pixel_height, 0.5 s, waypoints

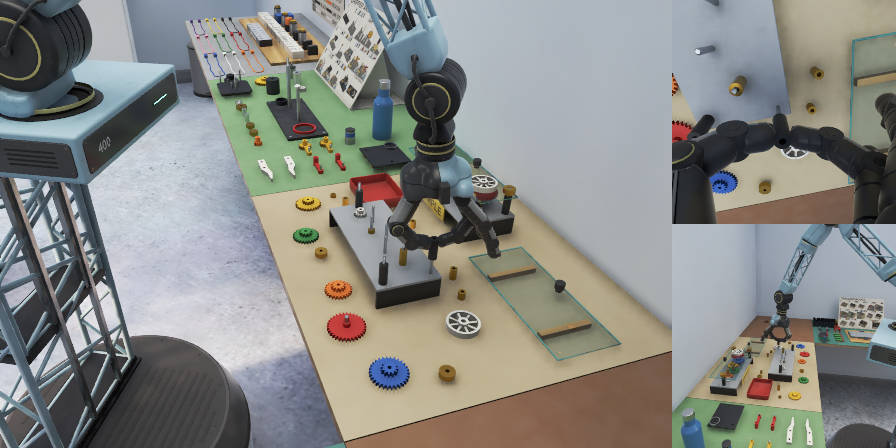R 173 558 793, 9 100 0, 99 -9 9, 10, tips 0 -19 158, 30 95 176, 0 14 159, -30 94 177. Base. Camera 666, 0 54 84, 100 0 0

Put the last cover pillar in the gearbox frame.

R432258076500500500490t500504498i500500500m500493497r500500500 B500500500
